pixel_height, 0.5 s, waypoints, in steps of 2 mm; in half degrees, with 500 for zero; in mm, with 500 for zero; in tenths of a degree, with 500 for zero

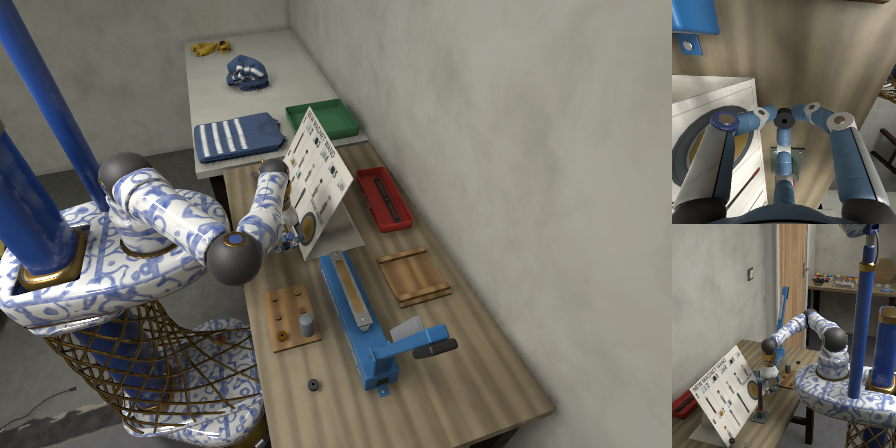R -163 827 784, 1 100 0, -99 1 17, 20, tips 0 -18 146, 16 9 146, -16 9 146. Base. Camera 1642, -2 69 72, 100 2 0

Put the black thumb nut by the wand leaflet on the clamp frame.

R312244433500436500485t500512495i485490492m515492492 B500500500
